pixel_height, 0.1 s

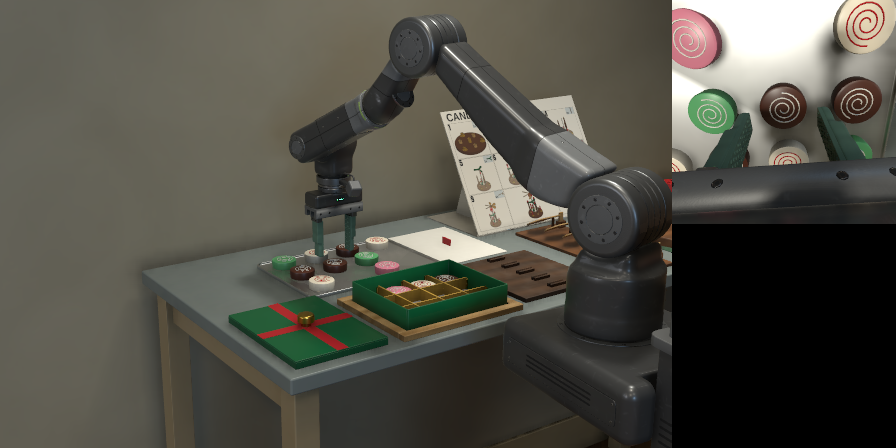R -8 632 1937, 0 100 0, -84 0 -54, 62. Base. Camera 685, 0 29 96, 100 1 0

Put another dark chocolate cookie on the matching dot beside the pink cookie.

R334252041 B500500500
